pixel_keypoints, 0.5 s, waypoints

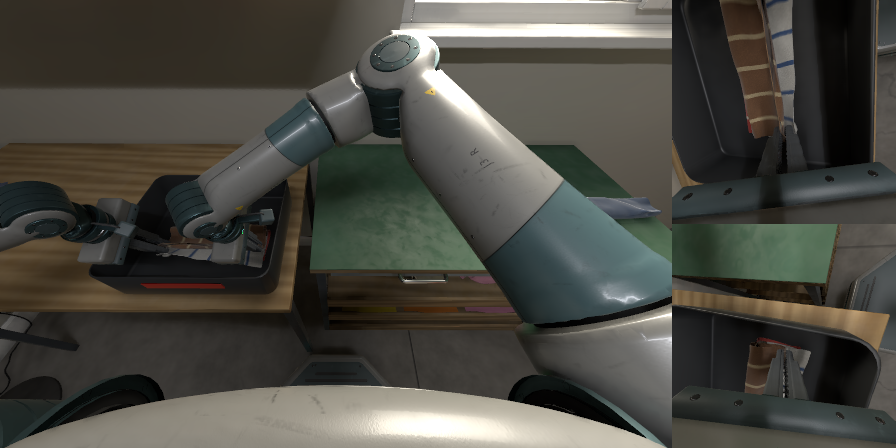R -210 59 589, 0 31 95, 0 95 -31, 4. L -457 58 588, -1 30 95, 0 95 -30, 8. Base. Head 0 52. Camera 553, 0 -61 -79

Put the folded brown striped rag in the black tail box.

R401516501420524503419541499 L285516503326538504328528500 E501500
